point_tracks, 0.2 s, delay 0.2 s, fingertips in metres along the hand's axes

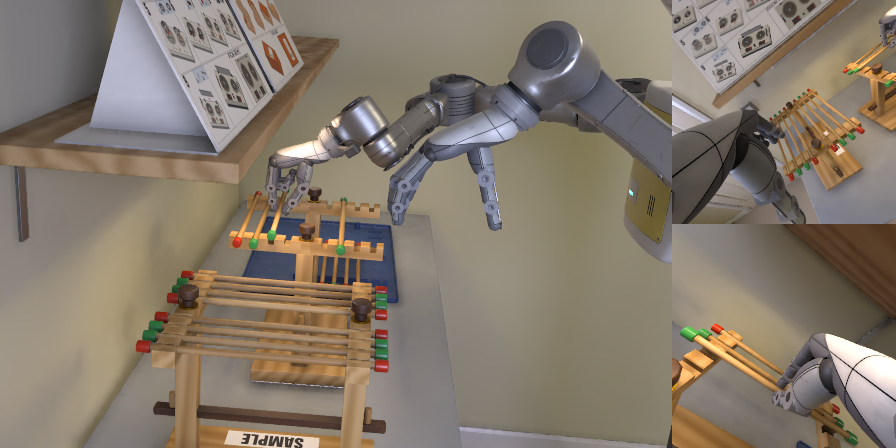R -110 -36 1539, -27 91 31, -96 -27 -4, 0, tips 17 38 135, 17 60 136, 7 48 72, -11 45 63. L 142 -12 1011, -6 95 31, 100 8 -4, 104, tips 9 10 133, 25 -112 135, 6 -113 135, -11 -113 131. Base. Camera 755, 6 -95 -31
0: (294.6, 146.8, 1.502)
1: (283.7, 206.1, 1.540)
2: (273.9, 203.3, 1.539)
3 thumb: (0.017, 0.038, 0.135)
4 index: (0.017, 0.060, 0.136)
5 middle: (0.007, 0.048, 0.072)
6 ring: (-0.011, 0.045, 0.063)
10: (456.1, 121.5, 0.974)
11: (494.2, 217.9, 1.009)
12: (397.6, 210.2, 1.014)
13 thumb: (0.009, 0.010, 0.133)
14 index: (0.025, -0.112, 0.135)
15 middle: (0.006, -0.113, 0.135)
16 ring: (-0.011, -0.113, 0.131)
base: (0.000, 0.000, 0.000)

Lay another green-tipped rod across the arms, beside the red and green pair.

0: (293.9, 150.5, 1.505)
1: (282.9, 209.3, 1.544)
2: (273.1, 206.5, 1.543)
3 thumb: (0.017, 0.045, 0.133)
4 index: (0.018, 0.052, 0.134)
10: (456.1, 121.6, 0.974)
11: (494.3, 218.0, 1.009)
12: (397.6, 210.3, 1.014)
